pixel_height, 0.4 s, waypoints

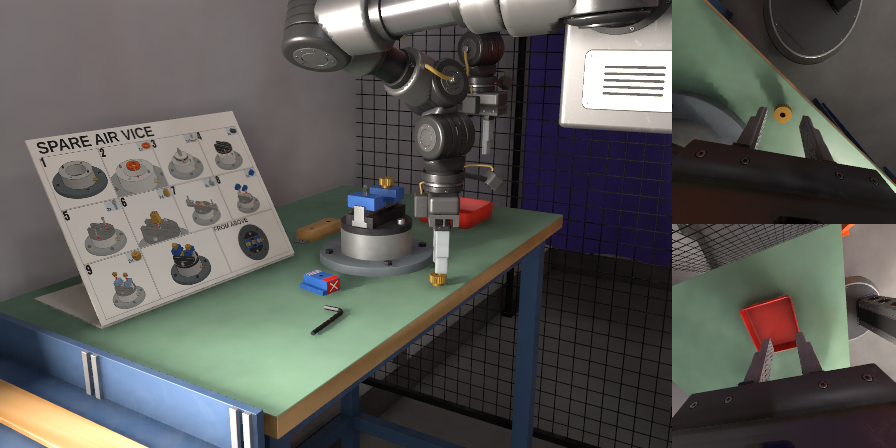R 301 266 1525, 0 100 0, 78 0 -62, 32. L 167 384 1120, -1 100 0, -8 0 -100, 46. Base. Camera 427, 0 27 96, 100 2 0

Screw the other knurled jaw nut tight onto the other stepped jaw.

R476146161500500500500 L437275016501500499500 B500500500
